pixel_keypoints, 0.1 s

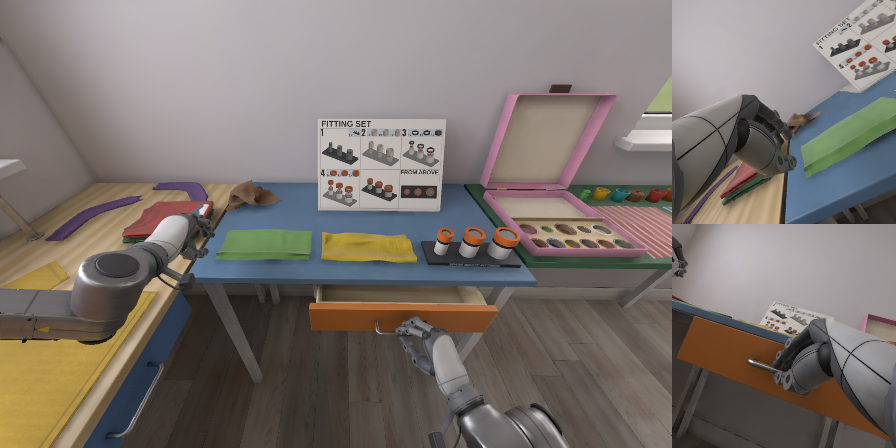R 160 262 583, -42 3 91, 0 -100 3, 3, tips 17 41 134, 27 59 136, 8 60 135, -11 47 60. L -312 43 591, 0 29 96, 0 96 -29, 26, tips 15 -30 134, 25 -71 135, 7 -72 135, -11 -44 72. Base. Head 0 38. Camera 1255, 0 -79 -62

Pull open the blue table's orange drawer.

R613722454569686462569675462t506533483i495483492m498484491r500500500 L338505500368538502371514498t500500500i500500500m500500500r500500500 B500500500
